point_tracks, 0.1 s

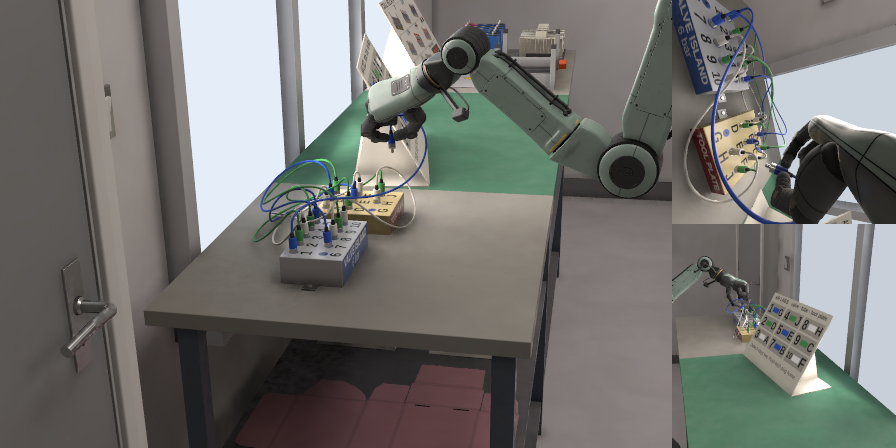R 105 -166 1879, 1 51 86, -100 3 -1, 0, tips 23 42 129, 26 67 131, 8 54 76, -14 52 68. Base. Camera 673, -4 -94 -35
0: (392.0, 98.8, 1.775)
1: (394.3, 136.9, 1.879)
2: (384.0, 137.1, 1.879)
3: (0.023, 0.042, 0.129)
4: (0.026, 0.067, 0.131)
5: (0.008, 0.054, 0.076)
6: (-0.014, 0.052, 0.068)
base: (0.000, 0.000, 0.000)

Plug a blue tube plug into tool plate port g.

0: (398.0, 105.4, 1.761)
1: (388.6, 138.3, 1.870)
2: (378.6, 139.2, 1.865)
3: (0.026, 0.060, 0.119)
4: (0.029, 0.051, 0.121)
5: (0.008, 0.053, 0.077)
